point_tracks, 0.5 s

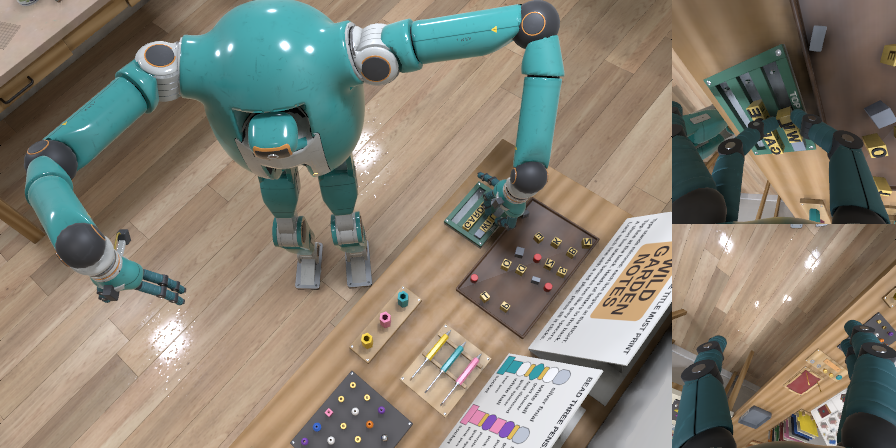R -373 138 1133, 12 45 89, 99 -5 -11, 126, tips 0 -75 146, 12 74 147, -12 74 147. L 393 -23 1443, -4 32 95, 42 86 -28, 57, tips 0 16 146, 12 -103 128, -12 -13 148. Base. Camera 1361, -12 -44 -89
0: (112.9, 271.6, 1.026)
1: (105.4, 296.2, 1.141)
2: (177.8, 293.3, 1.125)
3: (0.000, -0.075, 0.146)
4: (0.012, 0.074, 0.147)
5: (-0.012, 0.074, 0.147)
10: (510.6, 195.7, 1.329)
11: (502.7, 227.0, 1.432)
12: (487.2, 200.1, 1.453)
13: (0.000, 0.016, 0.146)
14: (0.012, -0.103, 0.128)
15: (-0.012, -0.013, 0.148)
base: (0.000, 0.000, 0.000)

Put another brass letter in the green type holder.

10: (509.3, 197.0, 1.332)
11: (500.8, 226.0, 1.436)
12: (488.2, 204.4, 1.454)
13: (0.000, 0.011, 0.144)
15: (-0.012, -0.006, 0.145)
